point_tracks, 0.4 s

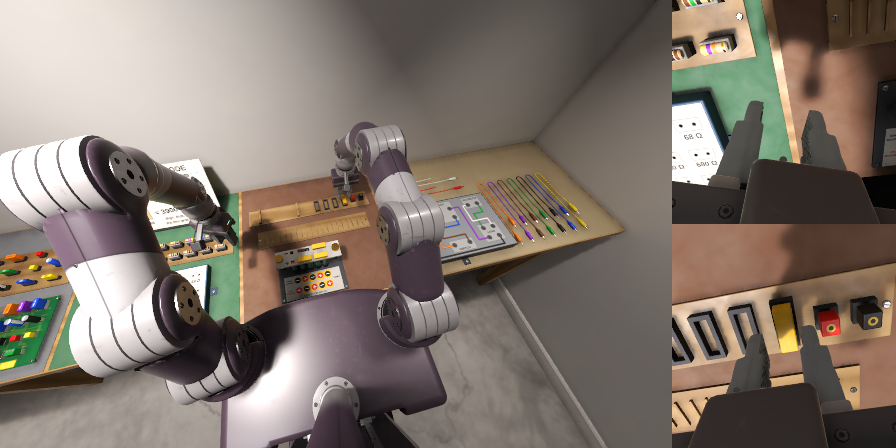R 32 -121 892, 0 53 85, 97 -19 12, 28. L -337 49 696, 0 53 85, 99 10 -6, 33. Base. Camera 754, 0 -52 -85
0: (344.1, 170.6, 0.790)
1: (337.1, 193.6, 0.889)
2: (348.8, 191.5, 0.895)
10: (207.8, 217.4, 0.594)
11: (234.7, 239.5, 0.694)
12: (218.2, 237.8, 0.697)
base: (0.000, 0.000, 0.000)

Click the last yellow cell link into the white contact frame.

0: (344.3, 175.0, 0.809)
1: (337.5, 197.0, 0.908)
2: (348.9, 194.9, 0.914)
10: (207.8, 217.4, 0.594)
11: (234.7, 239.6, 0.694)
12: (218.2, 237.8, 0.697)
